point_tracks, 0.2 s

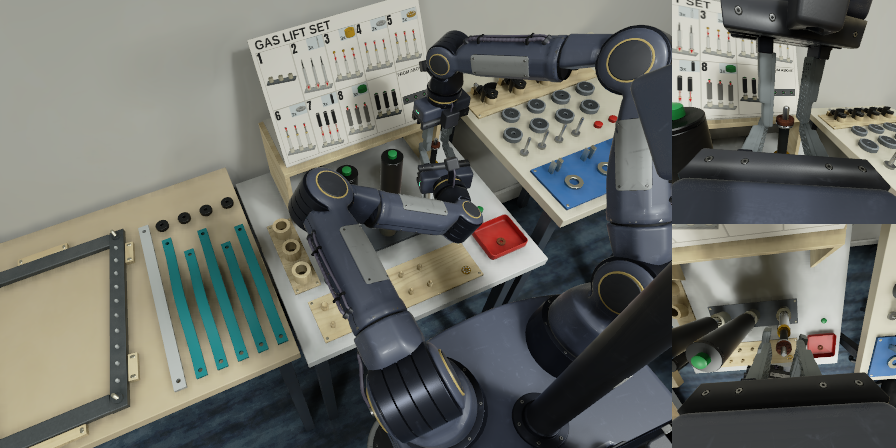R 226 -187 1067, 6 59 81, 92 -35 19, 35. L 226 -177 1091, -11 -77 63, 99 -12 2, 45. Base. Camera 1051, -5 -59 -81
0: (441.6, 97.8, 0.971)
1: (424.2, 144.3, 1.062)
2: (445.5, 136.6, 1.073)
10: (446.1, 183.7, 1.016)
11: (446.6, 144.9, 1.092)
12: (419.0, 148.1, 1.091)
base: (0.000, 0.000, 0.000)

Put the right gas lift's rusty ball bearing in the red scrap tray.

0: (441.3, 97.7, 0.971)
1: (430.7, 141.7, 1.065)
2: (438.5, 138.9, 1.069)
10: (446.3, 183.6, 1.016)
11: (438.3, 145.8, 1.091)
12: (427.8, 147.0, 1.091)
